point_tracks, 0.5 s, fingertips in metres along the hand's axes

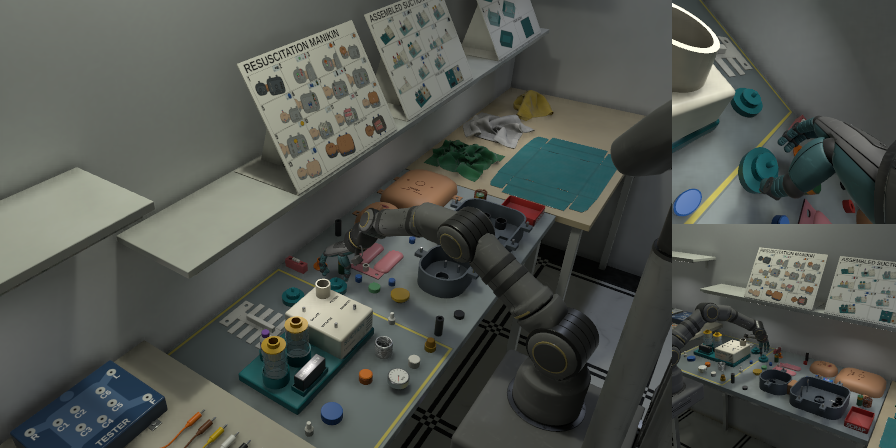R -1 132 1560, 1 83 55, -86 -28 42, 48, tips 12 9 104, 20 70 105, 6 70 106. Base. Camera 1018, 0 -84 -55
0: (334.5, 235.8, 1.494)
1: (345.9, 277.4, 1.546)
2: (323.8, 269.4, 1.575)
3 thumb: (0.012, 0.009, 0.104)
4 index: (0.020, 0.070, 0.105)
5 middle: (0.006, 0.070, 0.106)
base: (0.000, 0.000, 0.000)

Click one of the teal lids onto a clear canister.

0: (334.8, 243.3, 1.507)
1: (343.2, 283.2, 1.563)
2: (327.0, 277.2, 1.584)
3 thumb: (0.013, 0.019, 0.105)
4 index: (0.020, 0.060, 0.105)
5 middle: (0.006, 0.060, 0.106)
